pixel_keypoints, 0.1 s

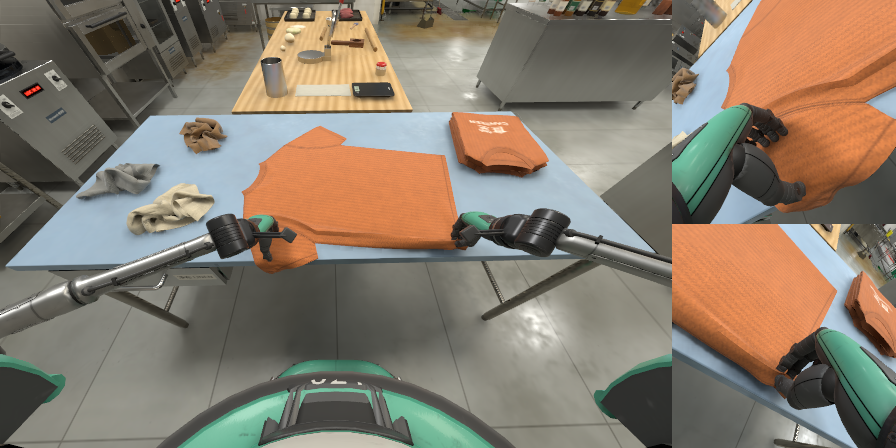R 323 51 590, 0 61 79, -2 -79 61, 0, tips 16 47 121, 20 60 126, 4 57 125, -12 53 122, -27 55 109. L -176 57 614, 1 61 79, 1 79 -61, 63, tips 15 -8 124, 21 -86 125, 4 -86 125, -12 -85 122, -27 -87 109. Base. Head 0 48. Camera 1337, 0 -61 -79

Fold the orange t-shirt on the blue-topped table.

R644483501t503522488i500480492m501492496r500500500l500500500 L423489504434546512437516493t501484499i500508500m500505500r500504500l500503500 B500500500
